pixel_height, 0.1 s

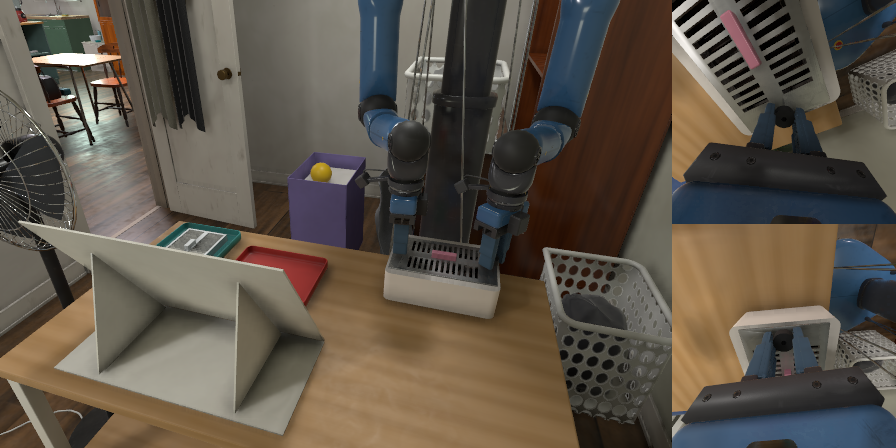R 137 469 746, 1 100 0, 20 0 98, 27. L 313 470 693, 0 100 0, 81 0 59, 27. Base. Camera 562, 0 49 87, 100 0 0

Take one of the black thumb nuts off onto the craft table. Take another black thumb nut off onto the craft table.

R399242093499446500495 L491257093500446500495 B500500500
